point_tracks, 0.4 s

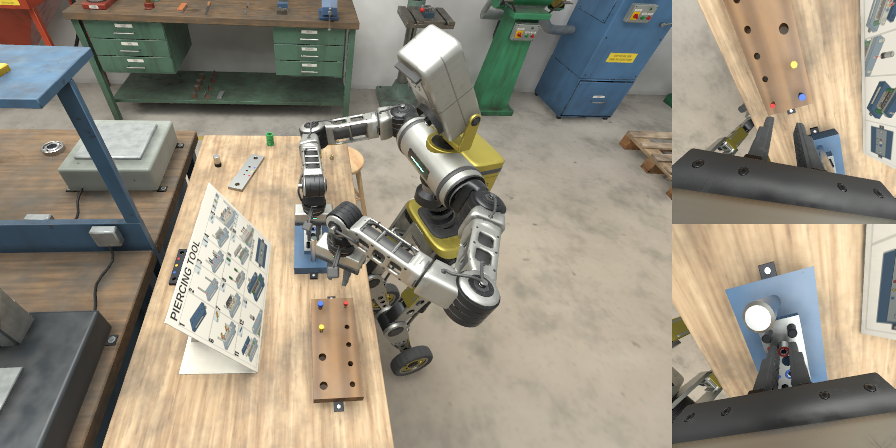R -71 39 1125, -6 69 72, -100 1 -9, 15. L 6 134 899, -5 69 72, -89 -35 27, 29. Base. Camera 921, 5 -68 -73
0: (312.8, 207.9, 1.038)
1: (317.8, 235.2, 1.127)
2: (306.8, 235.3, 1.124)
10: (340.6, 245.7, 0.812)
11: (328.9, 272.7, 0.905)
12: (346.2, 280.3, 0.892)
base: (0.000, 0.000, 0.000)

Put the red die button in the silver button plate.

0: (312.8, 210.2, 1.045)
1: (315.5, 237.2, 1.133)
2: (309.1, 237.2, 1.131)
